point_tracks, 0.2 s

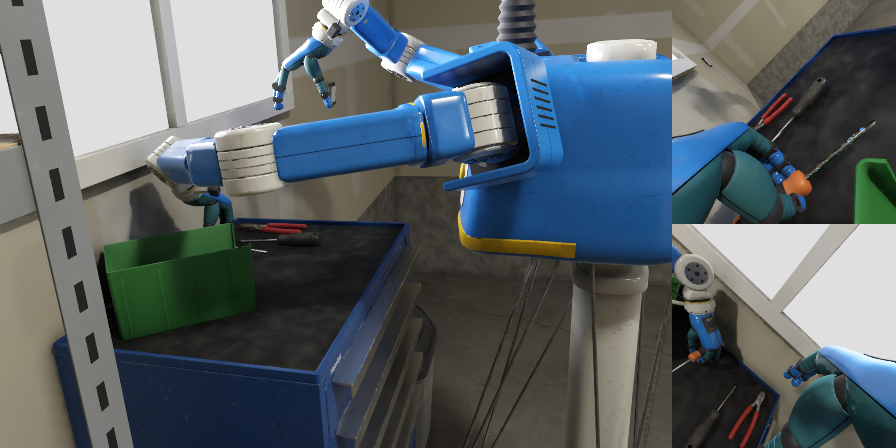R -71 -259 1282, 7 95 31, -94 -4 33, 96, tips 15 -12 123, 21 106 124, 4 106 125. L -241 38 1245, 6 95 31, -34 31 -89, 19, tips 15 -28 124, 22 -62 125, 5 -63 126. Camera 461, -7 -95 -31
0: (297.2, 44.3, 1.245)
1: (327.5, 101.6, 1.263)
2: (277.6, 103.1, 1.301)
3: (0.015, -0.012, 0.123)
4: (0.021, 0.106, 0.124)
5: (0.004, 0.106, 0.125)
10: (212.2, 185.4, 1.208)
11: (214.6, 244.3, 1.227)
12: (224.2, 237.9, 1.262)
13: (0.015, -0.028, 0.124)
14: (0.022, -0.062, 0.125)
15: (0.005, -0.063, 0.126)

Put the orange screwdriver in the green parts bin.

0: (297.5, 44.1, 1.245)
1: (327.7, 101.5, 1.262)
2: (277.8, 103.0, 1.301)
10: (206.4, 160.2, 1.180)
11: (210.6, 220.0, 1.204)
12: (216.5, 216.6, 1.226)
13: (0.018, -0.054, 0.115)
14: (0.020, -0.046, 0.119)
15: (0.005, -0.053, 0.122)
